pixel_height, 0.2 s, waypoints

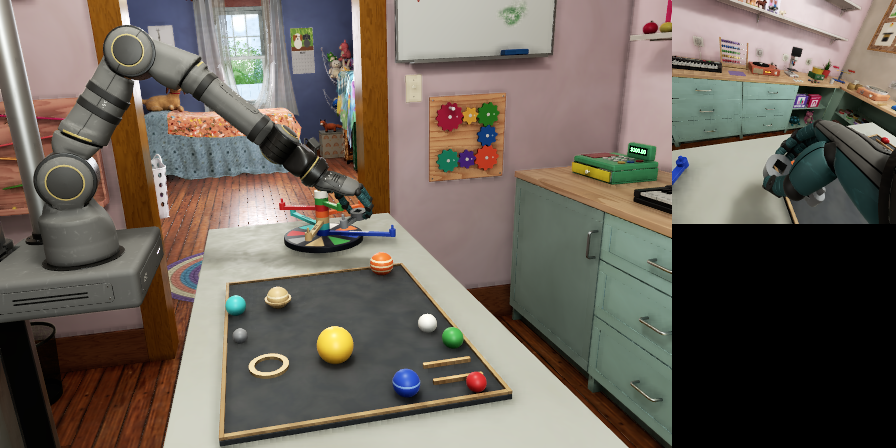R 33 294 1056, 31 85 43, 83 -1 -56, 27, tips 13 19 104, 18 58 105, 3 59 105. Base. Camera 421, -1 29 96, 100 5 0

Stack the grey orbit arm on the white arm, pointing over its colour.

R338187160499525502485t502522493i499486496m500490497 B500500500
